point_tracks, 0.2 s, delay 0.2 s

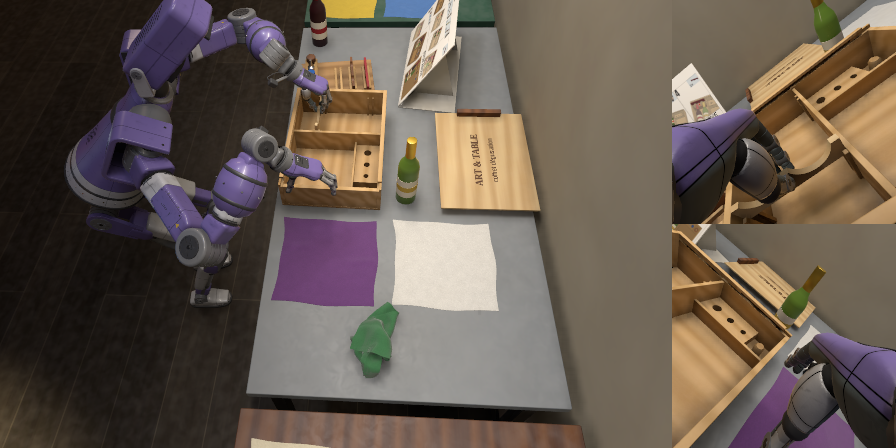R -69 -100 1343, 4 56 83, 99 -11 2, 96, tips 15 -12 123, 21 106 124, 4 106 125, -13 107 122. L -54 -365 1580, 12 56 82, -98 -4 18, 2, tips 14 -37 124, 20 -54 126, 3 -54 125, -12 -48 122. Base. Camera 1202, -4 -56 -83
0: (305.3, 156.1, 1.244)
1: (288.1, 188.4, 1.342)
2: (330.8, 183.6, 1.344)
3: (0.015, -0.012, 0.123)
4: (0.021, 0.106, 0.124)
5: (0.004, 0.106, 0.125)
6: (-0.013, 0.107, 0.122)
10: (312.0, 77.6, 1.482)
11: (314.7, 108.0, 1.582)
12: (321.5, 108.0, 1.578)
13: (0.014, -0.037, 0.124)
14: (0.020, -0.054, 0.126)
15: (0.003, -0.054, 0.125)
16: (-0.012, -0.048, 0.122)
base: (0.000, 0.000, 0.000)

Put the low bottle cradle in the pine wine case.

10: (312.4, 81.1, 1.493)
11: (315.4, 111.1, 1.593)
12: (321.5, 111.1, 1.589)
13: (0.012, -0.061, 0.113)
14: (0.020, -0.039, 0.118)
15: (0.004, -0.043, 0.119)
16: (-0.012, -0.049, 0.122)
